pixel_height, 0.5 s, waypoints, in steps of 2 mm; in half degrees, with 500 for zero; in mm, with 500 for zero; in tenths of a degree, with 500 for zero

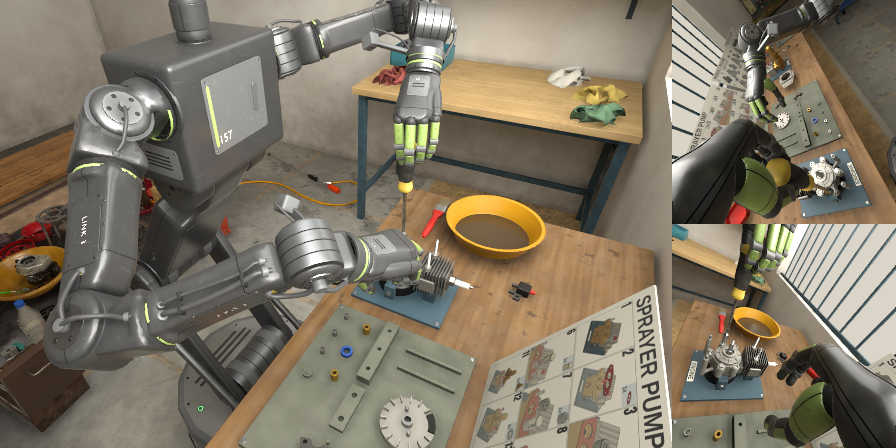R 69 463 483, 14 95 30, 83 -27 49, 46, tips 15 16 124, 23 77 125, 6 77 125, -10 40 66, -21 39 59. L 118 365 698, 2 100 1, 28 -1 96, 23, tips 14 -27 124, 18 -64 125, 3 -66 125, -13 -60 121, -28 -62 109. Base. Camera 1476, -1 60 80, 100 2 0

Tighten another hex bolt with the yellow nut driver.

R386276506500500500500t500500500i499500500m500500500r500500500l500500499 L404149560500470500484t502464485i502524491m502514494r500499500l500500500 B500500500
